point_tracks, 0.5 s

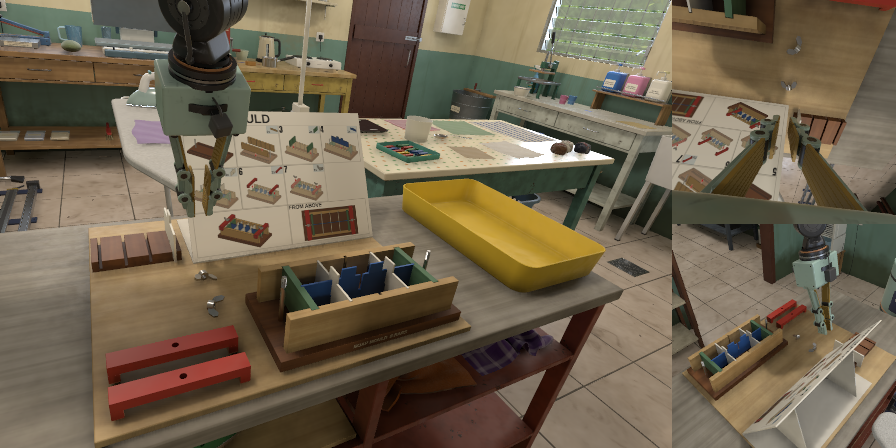R -244 -41 741, -24 71 66, -88 12 -45, 18. Camera 484, 13 -89 -45
0: (199.7, 143.9, 0.661)
1: (208.9, 199.2, 0.749)
2: (186.8, 201.3, 0.732)

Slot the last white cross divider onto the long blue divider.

0: (170.2, 150.4, 0.690)
1: (180.5, 201.2, 0.781)
2: (158.7, 203.0, 0.763)
